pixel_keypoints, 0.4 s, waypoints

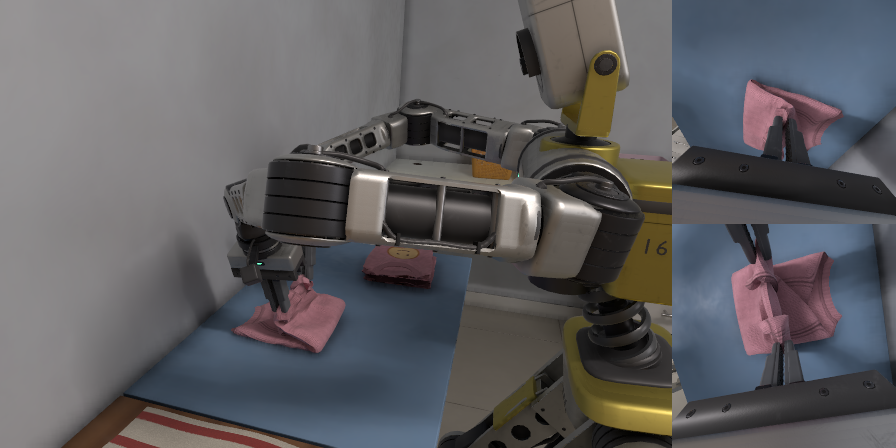R -59 96 990, -2 100 2, -95 -2 32, 4. L -95 136 874, 17 82 54, -95 -2 32, 7. Base. Camera 492, 2 -95 -32

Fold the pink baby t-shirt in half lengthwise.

R462496512467588513458587511 L418551515431632512442634514 B500500500
